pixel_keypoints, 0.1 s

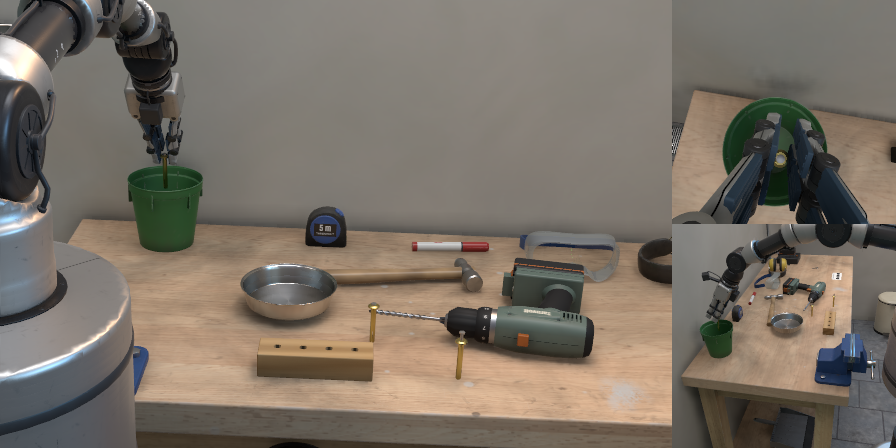R -289 -132 1902, 1 60 80, 100 7 -7, 15. Camera 1666, 4 -92 -38

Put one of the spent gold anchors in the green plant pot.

R321356512325427510336428511
